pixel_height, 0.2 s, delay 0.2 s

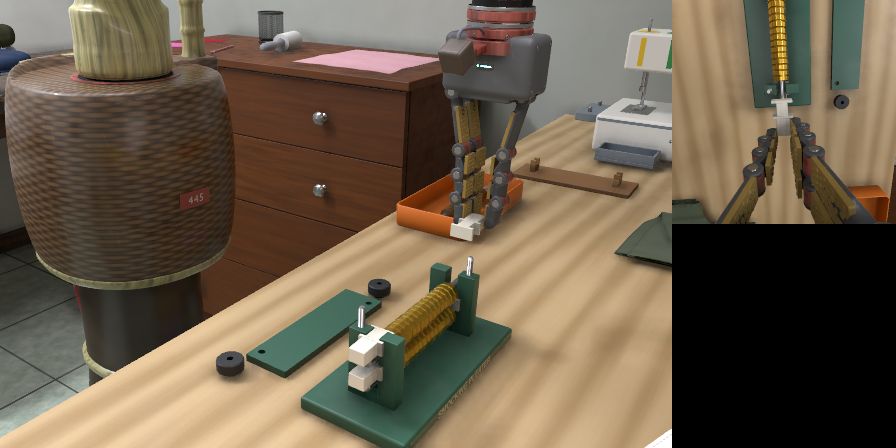R 157 246 652, 0 100 1, -80 -1 60, 15. Camera 383, 0 38 93, 100 -1 0

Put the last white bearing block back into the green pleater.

R471234111499500500494
